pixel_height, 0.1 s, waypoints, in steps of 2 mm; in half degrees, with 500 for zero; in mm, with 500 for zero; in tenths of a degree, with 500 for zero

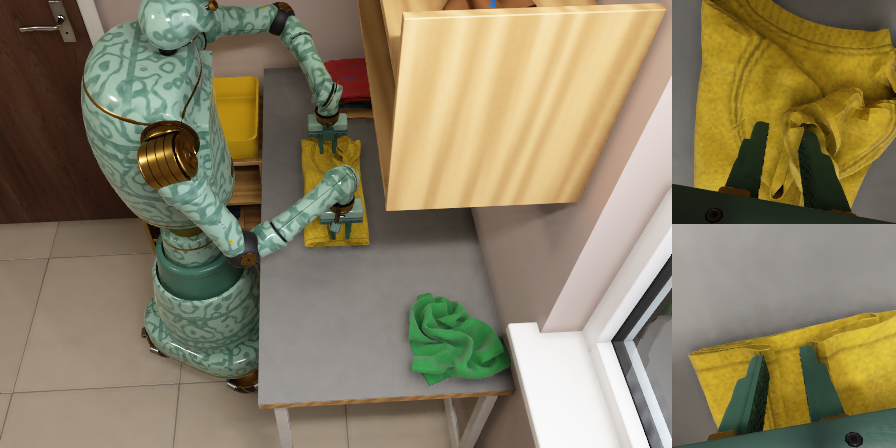R 11 1363 1050, 0 100 0, -100 0 -6, 26. L -26 1343 1354, 0 100 0, 100 0 5, 26. Base. Camera 2193, 0 78 62, 100 0 0

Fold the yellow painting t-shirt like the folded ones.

R334230427500488501500 L327138441501500499500 B499500500
